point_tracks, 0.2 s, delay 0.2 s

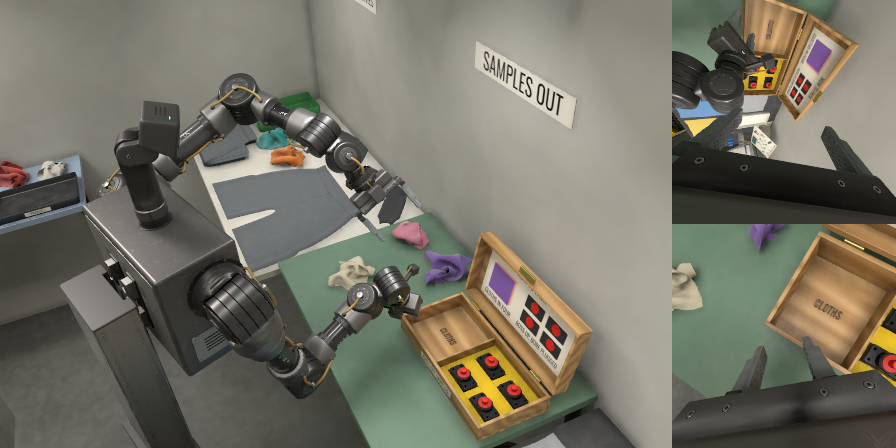R 193 247 1684, 26 46 85, 90 19 -38, 50. L 155 -9 1493, 66 71 24, 73 -68 1, 110. Base. Camera 1376, -9 -78 -61
0: (396.9, 296.5, 1.582)
1: (392.6, 308.8, 1.697)
2: (416.5, 315.1, 1.670)
10: (366.2, 183.7, 1.464)
11: (417.1, 201.2, 1.494)
12: (378.5, 237.2, 1.492)
base: (0.000, 0.000, 0.000)

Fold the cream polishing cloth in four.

0: (396.9, 296.3, 1.581)
1: (392.5, 308.6, 1.697)
2: (416.5, 314.9, 1.670)
10: (366.8, 204.3, 1.514)
11: (411.6, 208.0, 1.578)
12: (400.4, 247.8, 1.505)
